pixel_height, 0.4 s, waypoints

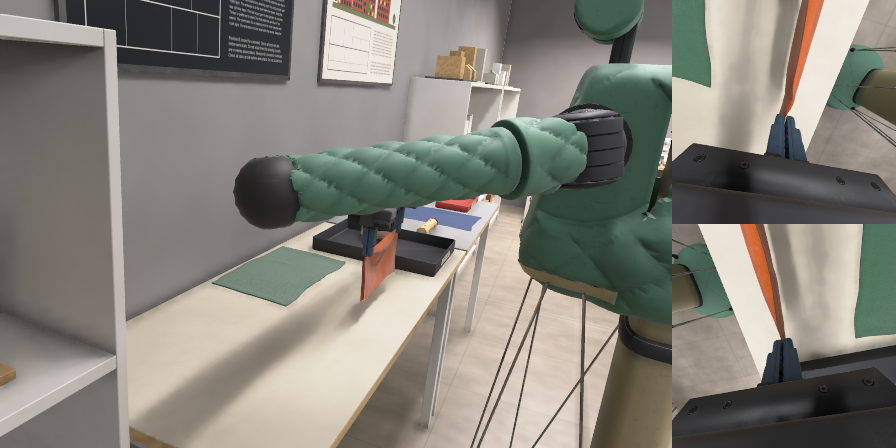R 217 421 1470, 0 100 0, -91 0 41, 2. L 117 421 1236, 0 100 1, 91 1 -41, 2. Base. Camera 618, 2 28 96, 100 -8 0

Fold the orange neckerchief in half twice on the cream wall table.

R387239156496500491501 L358263156496500492501 B500500500
